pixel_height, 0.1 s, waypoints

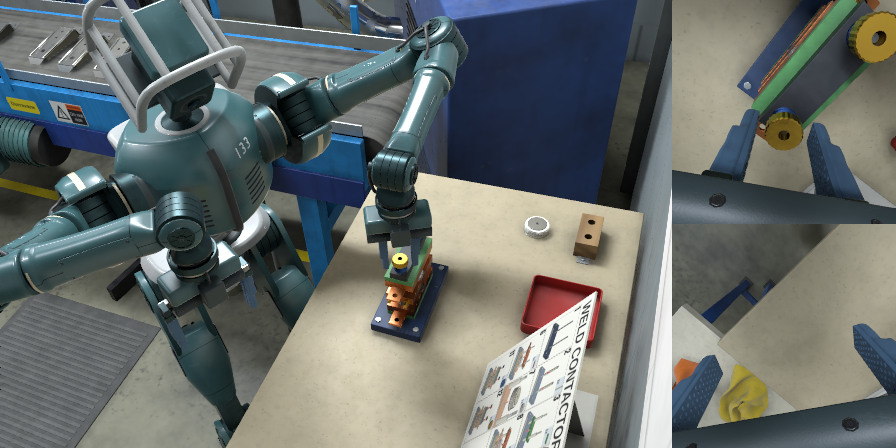R -270 799 644, 0 100 0, 80 0 60, 110. L 15 908 841, 0 100 0, 100 0 7, 42. Base. Camera 1076, -8 69 72, 99 11 0

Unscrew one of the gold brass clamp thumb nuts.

R216319276 L399258169500500500458 B500500500
